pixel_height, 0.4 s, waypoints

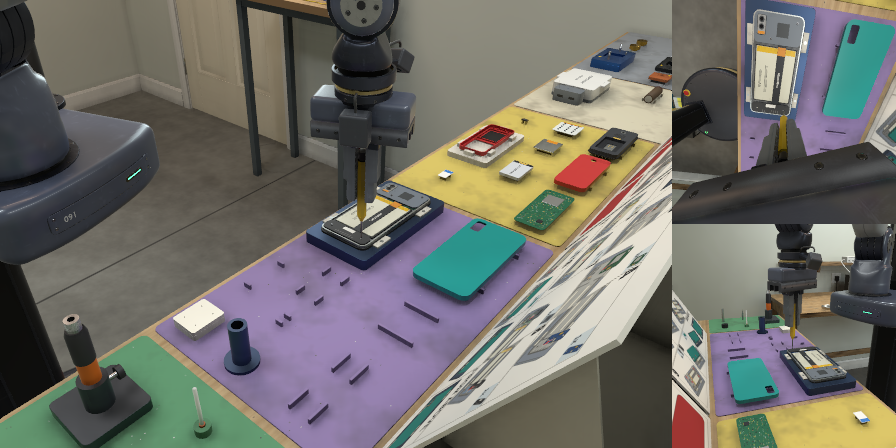R 28 350 605, 0 100 0, 96 0 -28, 11. Base. Camera 449, -1 55 83, 100 1 0

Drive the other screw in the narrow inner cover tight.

R360189097500608500489 B500500500
